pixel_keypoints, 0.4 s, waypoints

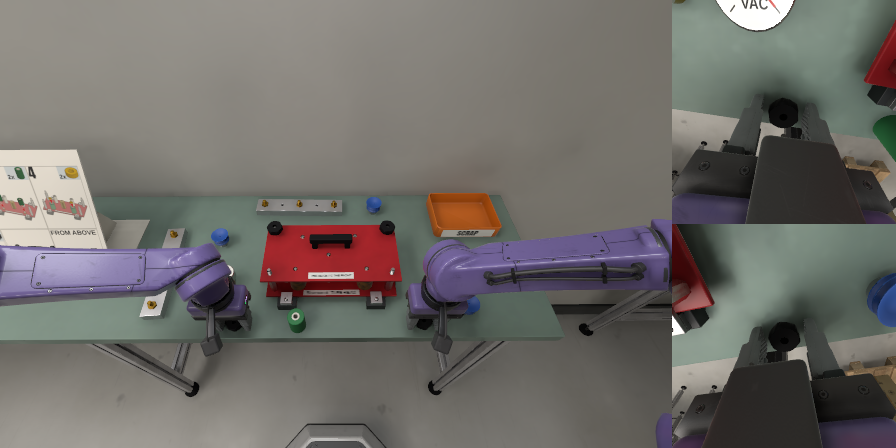R 180 200 635, 0 62 78, 100 0 0, 44. L -209 202 634, 0 62 78, 100 -1 0, 45. Base. Head 0 52. Camera 638, 0 -62 -78

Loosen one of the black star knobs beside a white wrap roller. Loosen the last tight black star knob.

R620526298580580338617590323 L359527297402587330365586330 E499500
